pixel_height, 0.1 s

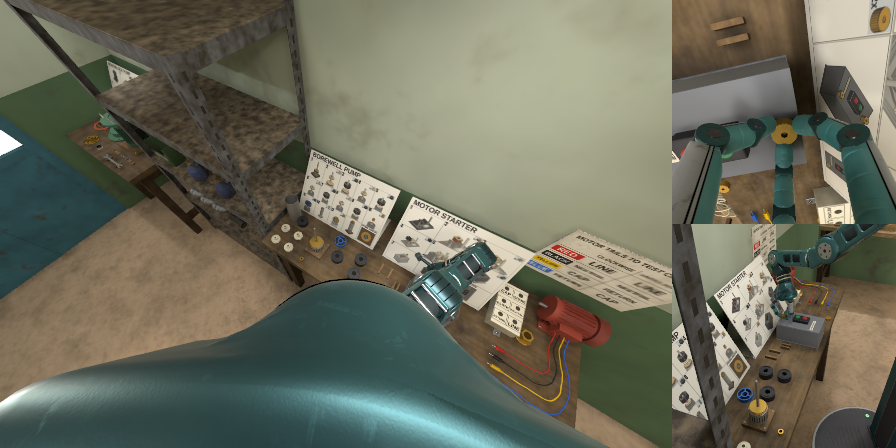R 350 826 237, 4 100 1, 97 -4 25, 20, tips 0 -18 152, 16 9 152, -16 9 152. Base. Camera 926, 0 86 52, 100 0 0

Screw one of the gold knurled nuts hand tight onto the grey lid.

R430284100500559501485t500512495i488492493m513493493 B500500500
